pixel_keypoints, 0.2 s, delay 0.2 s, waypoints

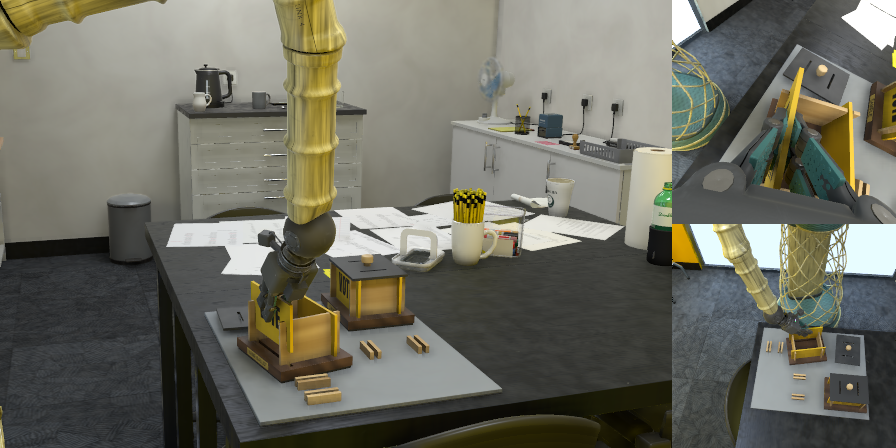R -121 151 1536, -34 60 73, 86 -12 50, 5. Camera 635, 1 -97 -24

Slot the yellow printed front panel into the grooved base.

R453589505429643506438640504
